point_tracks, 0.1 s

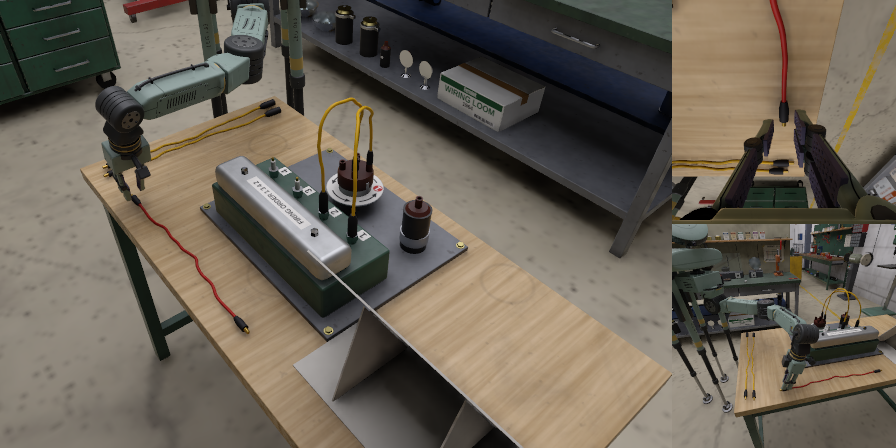R -468 -87 1297, -19 56 81, -78 42 -47, 26. Base. Camera 864, 1 -74 -67
0: (125.9, 150.9, 1.200)
1: (140.9, 181.5, 1.308)
2: (122.0, 189.1, 1.286)
base: (0.000, 0.000, 0.000)

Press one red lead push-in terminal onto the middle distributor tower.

0: (128.2, 159.3, 1.216)
1: (143.0, 189.2, 1.323)
2: (124.4, 196.9, 1.302)
